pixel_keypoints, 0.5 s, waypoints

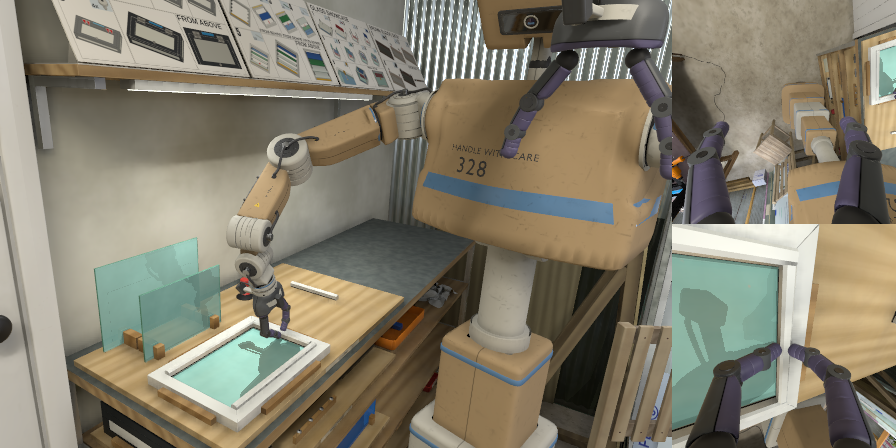R -138 263 1086, 16 80 58, 49 -58 66, 6, tips 0 -11 144, 0 12 146. L 245 -70 439, -4 96 28, -70 -23 68, 126, tips 0 75 146, 0 -74 147. Base. Camera 607, 4 -96 -28

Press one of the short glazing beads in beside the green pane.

R432615504442670506446662502t500513494i500479490 L772199497675383497834409497 B500500500
